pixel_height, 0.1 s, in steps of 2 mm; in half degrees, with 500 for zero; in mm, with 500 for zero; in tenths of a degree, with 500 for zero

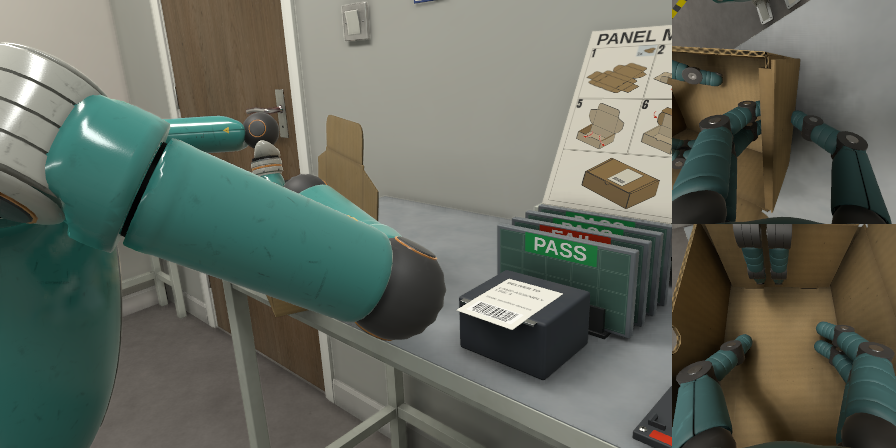R -95 370 911, -14 72 68, 95 -9 29, 70, tips 0 -45 146, 12 43 146, -12 43 147. L -140 366 1006, 9 95 -31, -27 32 91, 17, tips 0 15 142, 12 -19 146, -12 -19 146. Base. Camera 1192, -3 31 95, 100 9 0

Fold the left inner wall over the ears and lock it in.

R302278401496499501507t500495501i500500500m500504502 L281248413494500498484t500492498i500514495m500514495 B500500500
